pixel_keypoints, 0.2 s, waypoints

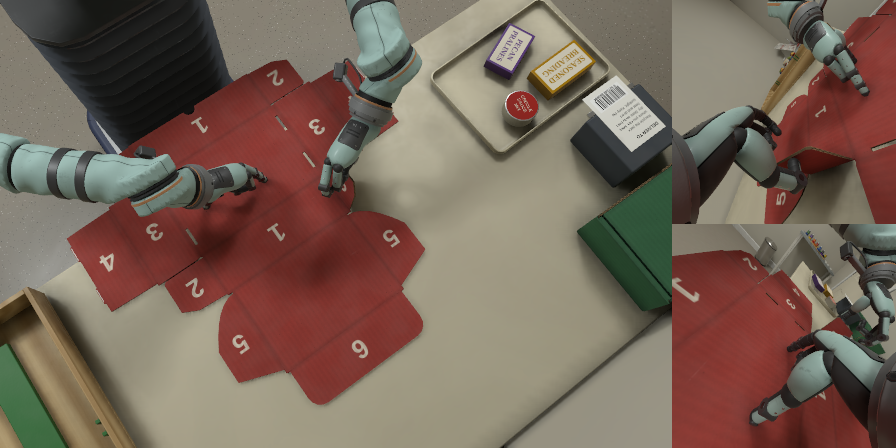R -167 -53 1012, -1 29 96, 90 -42 14, 63, tips 13 -12 103, 13 91 103, 5 37 62. L 5 -64 955, -7 60 79, 50 -67 55, 26, tips 15 -13 90, 13 -68 92, 5 -37 62. Base. Camera 966, 1 -29 -96

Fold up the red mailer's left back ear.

R387412507381467508418441505t499509502i500498500m500499500 L492376499498436503484470502t500501500i500500500m500500500 B500500500
